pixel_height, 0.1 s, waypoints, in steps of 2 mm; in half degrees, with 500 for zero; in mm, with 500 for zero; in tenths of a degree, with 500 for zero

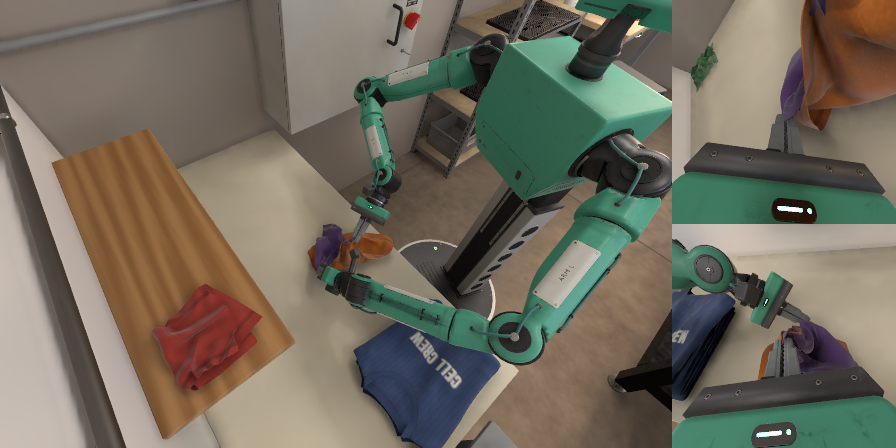R 106 832 545, -45 57 -69, -83 1 55, 3. L 2 928 475, -51 63 59, 76 65 -3, 2. Base. Camera 1776, 4 81 58, 100 -5 0

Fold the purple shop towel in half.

R355237472500500500498 L327279418508475494498 B500500500
